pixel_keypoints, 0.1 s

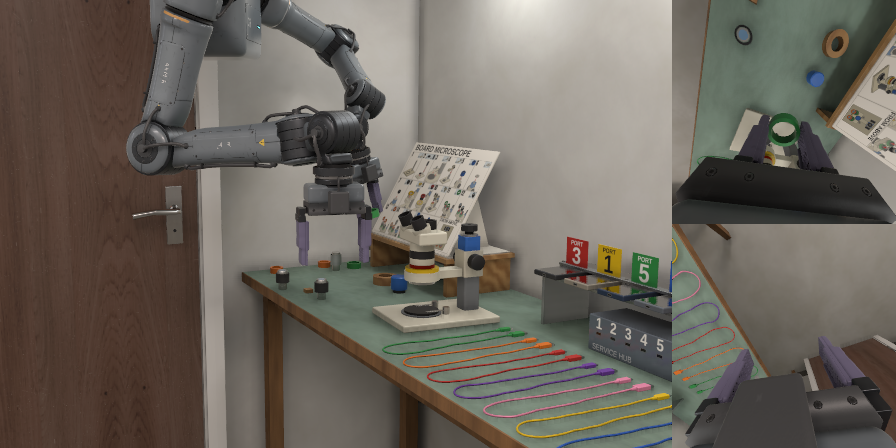R -4 54 1422, 0 99 16, -97 4 -22, 94. L 81 -33 2048, 23 94 24, 77 -32 55, 41. Base. Camera 528, 0 -99 -16

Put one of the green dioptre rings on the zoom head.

R497441500 L526398475549463474533474479 B500500500
